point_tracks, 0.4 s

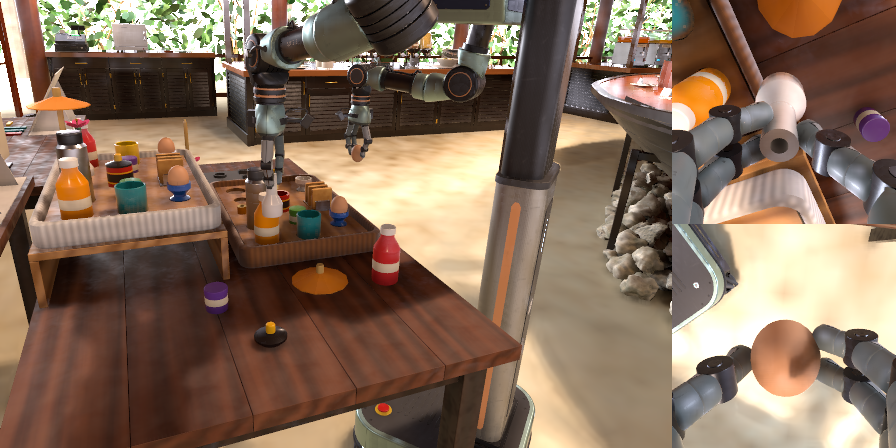R 71 -234 1604, -3 93 37, -51 -33 79, 35, tips 0 -26 145, 12 25 147, -12 26 147. L -129 -90 989, -4 93 36, -5 36 -93, 13, tips 0 15 145, 12 -15 146, -12 -15 146. Base. Camera 1259, 3 -93 -37
0: (359.0, 112.3, 1.560)
1: (361.9, 151.9, 1.582)
2: (352.5, 148.3, 1.626)
3: (0.000, -0.026, 0.145)
4: (0.012, 0.025, 0.147)
5: (-0.012, 0.026, 0.147)
10: (269.2, 116.3, 0.946)
11: (268.6, 179.7, 0.974)
12: (271.3, 175.1, 1.004)
13: (0.000, 0.015, 0.145)
14: (0.012, -0.015, 0.146)
15: (-0.012, -0.015, 0.146)
base: (0.000, 0.000, 0.000)

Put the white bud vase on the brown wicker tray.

0: (359.1, 112.2, 1.560)
1: (360.6, 151.4, 1.588)
2: (353.8, 148.7, 1.620)
3: (0.000, -0.020, 0.143)
4: (0.012, 0.020, 0.146)
5: (-0.012, 0.021, 0.146)
10: (233.3, 83.1, 0.942)
11: (236.3, 147.0, 0.976)
12: (236.0, 144.8, 0.994)
13: (0.000, 0.011, 0.144)
14: (0.012, -0.011, 0.145)
15: (-0.012, -0.011, 0.145)
